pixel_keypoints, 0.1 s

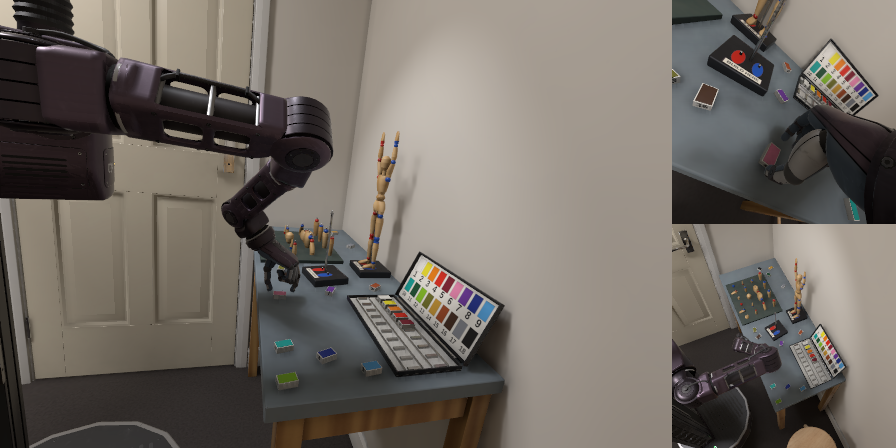R -126 145 719, -12 97 22, 98 8 16, 25, tips 12 13 104, 12 65 105, 6 37 62, -8 34 55, -18 32 50. Base. Camera 345, 12 -97 -22

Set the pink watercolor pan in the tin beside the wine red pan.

R448519501433591501456594502t500501500i500500500m500500500l500500499 B500500500
